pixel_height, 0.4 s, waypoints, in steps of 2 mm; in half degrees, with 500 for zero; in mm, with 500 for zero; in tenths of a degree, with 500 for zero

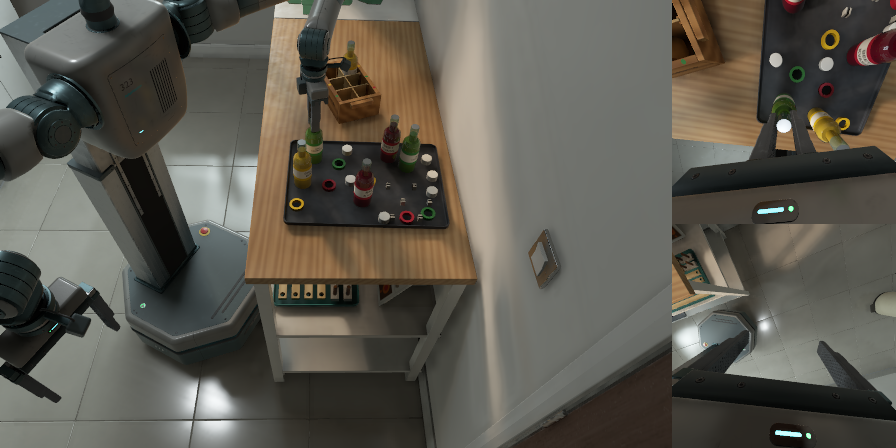R -403 790 288, 0 100 0, -45 0 -90, 128. L -31 928 1050, 0 100 0, 28 0 -96, 24. Base. Camera 1941, 3 80 59, 100 -4 0

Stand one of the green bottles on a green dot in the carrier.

R082357575500500500500 L313117518501500500476 B500500500
